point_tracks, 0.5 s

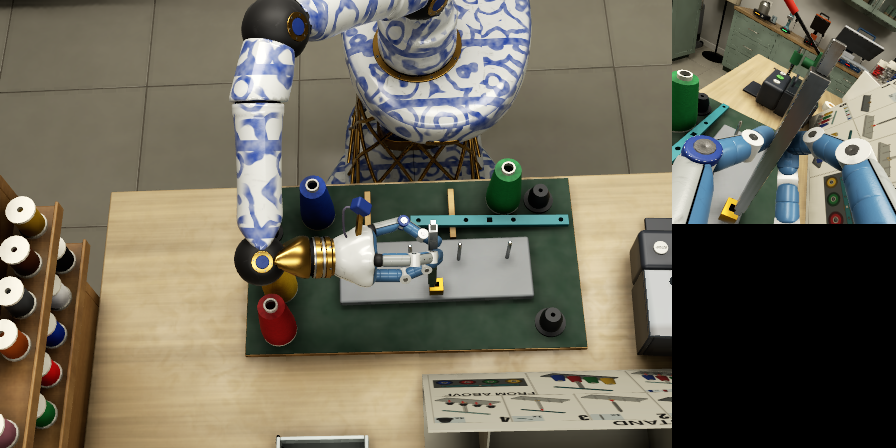R 142 43 1421, 99 -3 15, 8 93 -37, 5, tips 0 -18 146, 8 4 143, -2 5 144. Base. Camera 2401, -7 -43 -90
0: (351.1, 255.4, 1.404)
1: (431.8, 244.5, 1.426)
2: (433.8, 261.0, 1.417)
3: (0.000, -0.018, 0.146)
4: (0.008, 0.004, 0.143)
5: (-0.002, 0.005, 0.144)
base: (0.000, 0.000, 0.000)

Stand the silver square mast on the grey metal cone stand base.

0: (357.7, 259.1, 1.410)
1: (436.3, 239.6, 1.437)
2: (440.8, 267.3, 1.422)
3: (0.000, 0.010, 0.130)
4: (-0.018, -0.010, 0.121)
5: (0.025, -0.015, 0.116)
